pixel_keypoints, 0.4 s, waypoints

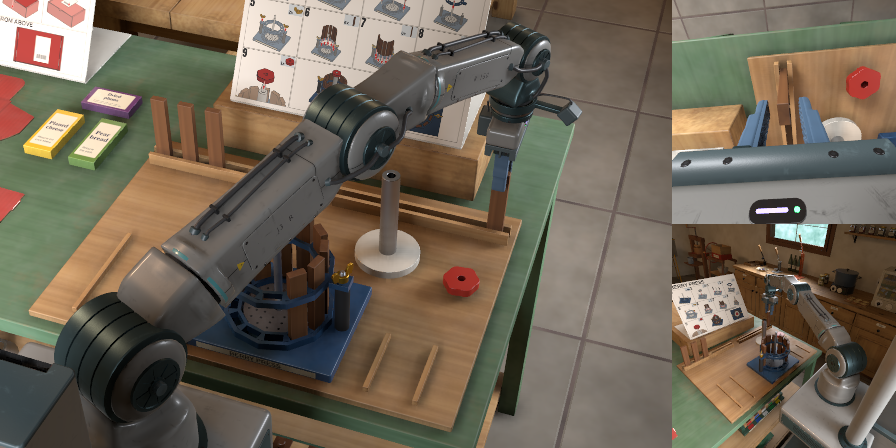R 258 -76 1677, -1 75 66, -33 62 -71, 32. Base. Camera 1186, 1 -75 -66

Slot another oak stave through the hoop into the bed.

R673337503668417502660446502 B500500500
